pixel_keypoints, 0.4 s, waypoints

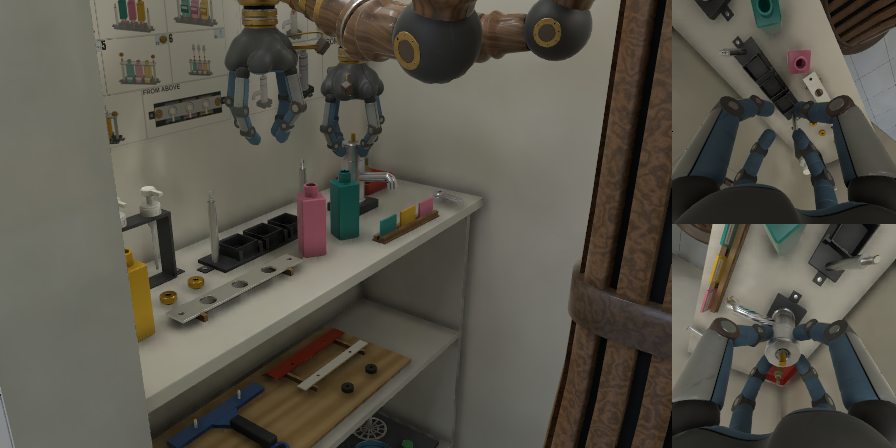R 36 -169 1400, 1 93 37, -61 -29 74, 47, tips 0 -34 178, 32 -1 178, 0 33 177, -35 -1 178. L -126 -167 1156, 1 93 37, 88 17 -45, 46, tips 0 32 179, 33 0 179, 0 -33 179, -33 -1 179. Base. Camera 1354, -1 -93 -37

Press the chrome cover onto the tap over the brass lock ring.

R515290496526378494505368498t500498500i505501500m500503500r499501500 L426259500446363499414357501t500500500i500500500m500500500r500500500 B500500500
